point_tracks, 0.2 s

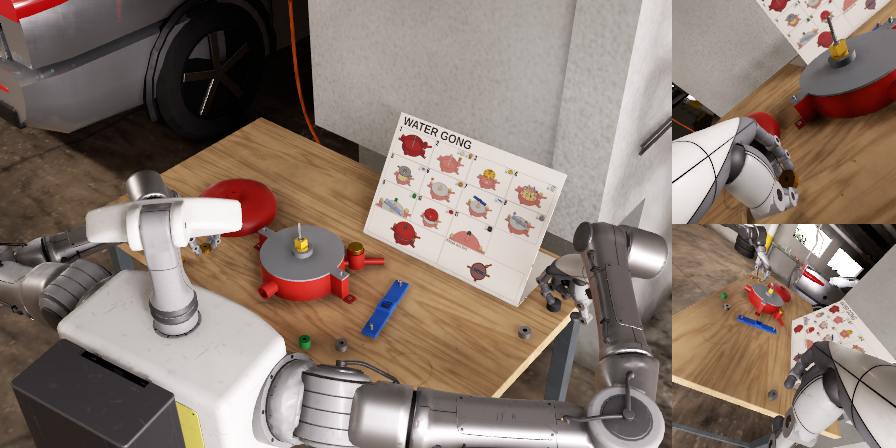R 417 159 1548, 3 78 62, -58 -49 65, 24, tips 15 23 122, 17 78 124, 7 47 80, -11 44 72. L -302 50 1939, 3 78 62, -71 46 -54, 20, tips 15 -31 134, 25 -67 135, 7 -67 136, -11 -44 65. Base. Camera 1273, -3 -78 -62
0: (570.4, 260.1, 1.473)
1: (570.0, 316.0, 1.533)
2: (552.1, 302.7, 1.562)
3: (0.015, 0.023, 0.122)
4: (0.017, 0.078, 0.124)
5: (0.007, 0.047, 0.080)
6: (-0.011, 0.044, 0.072)
10: (197.3, 203.3, 1.864)
11: (197.4, 248.7, 1.928)
12: (211.0, 240.5, 1.950)
13: (0.015, -0.031, 0.134)
14: (0.025, -0.067, 0.135)
15: (0.007, -0.067, 0.136)
16: (-0.011, -0.044, 0.065)
base: (0.000, 0.000, 0.000)

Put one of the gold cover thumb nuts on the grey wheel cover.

0: (570.3, 260.2, 1.472)
1: (569.9, 316.1, 1.532)
2: (552.0, 302.8, 1.561)
3: (0.014, 0.022, 0.122)
10: (201.4, 201.8, 1.823)
11: (204.3, 246.9, 1.891)
12: (212.2, 241.1, 1.906)
13: (0.016, -0.039, 0.132)
14: (0.025, -0.064, 0.134)
15: (0.007, -0.062, 0.134)
16: (-0.011, -0.045, 0.063)
